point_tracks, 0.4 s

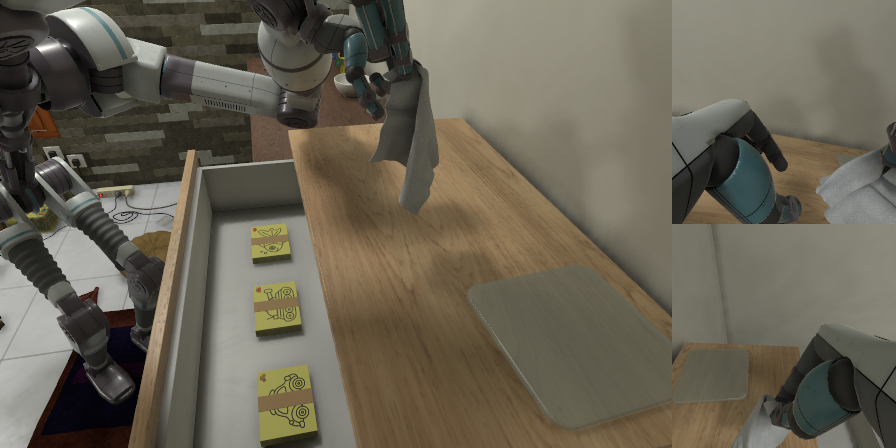R 82 -203 509, 38 75 55, -15 63 -76, 0, tips 21 46 154, 25 64 155, 9 56 79. L 90 -192 646, 30 95 -8, -91 26 -33, 20, tips 21 -30 153, 23 -86 155, 9 -55 92. Camera 1377, 1 -79 -62
0: (368.3, -42.7, 0.444)
1: (400.4, 59.8, 0.517)
2: (400.0, 65.0, 0.502)
3: (0.021, 0.046, 0.154)
4: (0.025, 0.064, 0.155)
5: (0.009, 0.056, 0.079)
10: (367.6, 35.3, 0.656)
11: (379.9, 105.5, 0.640)
12: (401.5, 101.4, 0.653)
13: (0.021, -0.030, 0.153)
14: (0.023, -0.086, 0.155)
15: (0.009, -0.055, 0.092)

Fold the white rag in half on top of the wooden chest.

0: (368.3, -42.6, 0.444)
1: (400.5, 59.8, 0.517)
2: (400.0, 65.2, 0.501)
3: (0.026, 0.086, 0.135)
4: (0.033, 0.026, 0.134)
10: (378.0, 41.9, 0.643)
11: (387.6, 113.6, 0.625)
12: (410.3, 109.9, 0.636)
15: (0.009, -0.055, 0.093)
